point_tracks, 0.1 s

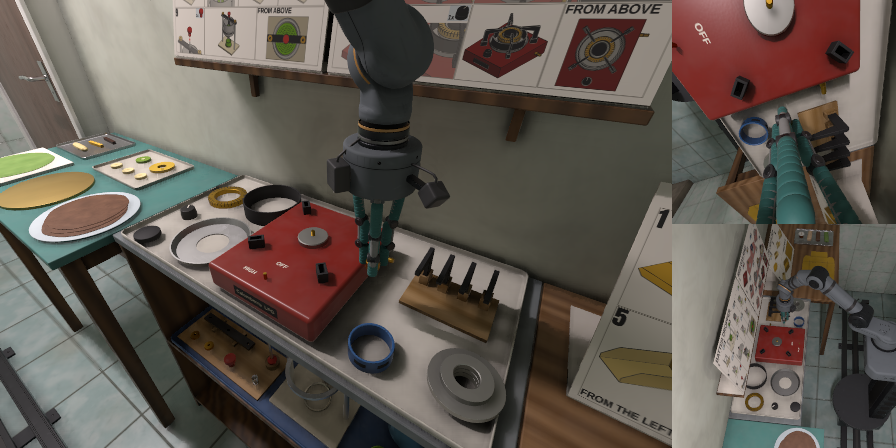R 61 60 505, 1 83 56, 16 -55 82, 21. Base. Camera 434, 0 -83 -56
0: (377.4, 194.6, 0.438)
1: (371.6, 268.1, 0.488)
2: (373.2, 251.7, 0.522)
base: (0.000, 0.000, 0.000)

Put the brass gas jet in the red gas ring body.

0: (348.4, 171.5, 0.462)
1: (346.5, 240.1, 0.521)
2: (346.5, 232.9, 0.538)
